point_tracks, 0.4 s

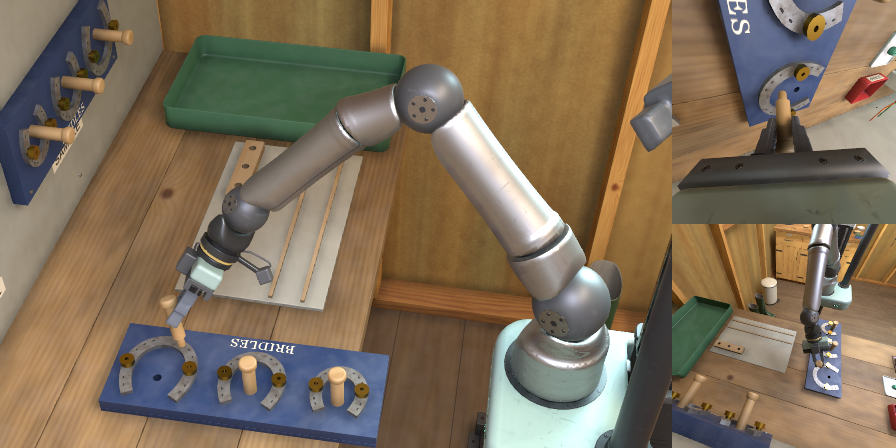R -268 153 1677, -55 79 26, 4 34 -94, 20. Base. Camera 1373, 0 -72 -69
0: (211.8, 258.1, 1.646)
1: (175.9, 309.4, 1.696)
2: (173.4, 319.7, 1.658)
base: (0.000, 0.000, 0.000)

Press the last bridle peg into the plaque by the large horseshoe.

0: (204.8, 277.5, 1.618)
1: (162.5, 327.3, 1.659)
2: (163.9, 334.6, 1.643)
